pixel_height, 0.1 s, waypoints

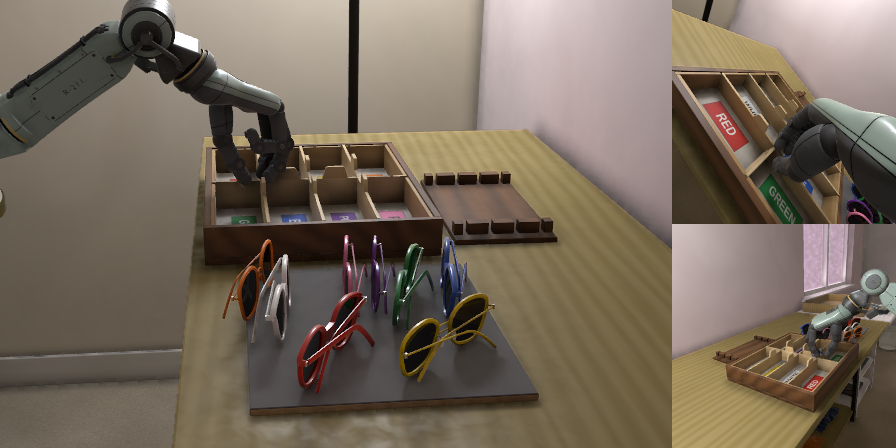R -117 396 1288, 13 99 -5, 88 -9 47, 13, tips 19 40 149, 30 71 150, 8 72 150, -14 48 80. Base. Camera 467, 0 35 94, 100 0 0

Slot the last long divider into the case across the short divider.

R253175064499500502501t500499500i500502501m500500500r500500500 B501500500
